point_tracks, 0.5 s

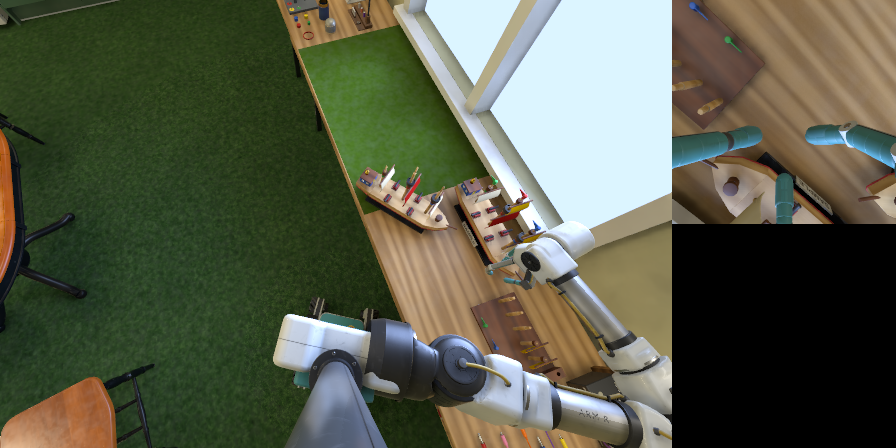R 511 150 937, 0 38 93, -54 -78 32, 42, tips 0 -27 199, 23 14 199, -23 14 199. Base. Camera 1191, -1 -36 -93
0: (521.2, 261.2, 0.826)
1: (506.3, 279.5, 0.927)
2: (492.2, 263.0, 0.947)
3: (0.000, -0.027, 0.199)
4: (0.023, 0.014, 0.199)
5: (-0.023, 0.014, 0.199)
base: (0.000, 0.000, 0.000)

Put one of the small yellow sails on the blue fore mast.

0: (556.5, 314.0, 0.821)
1: (536.6, 327.1, 0.922)
2: (523.7, 308.3, 0.943)
4: (0.023, 0.013, 0.199)
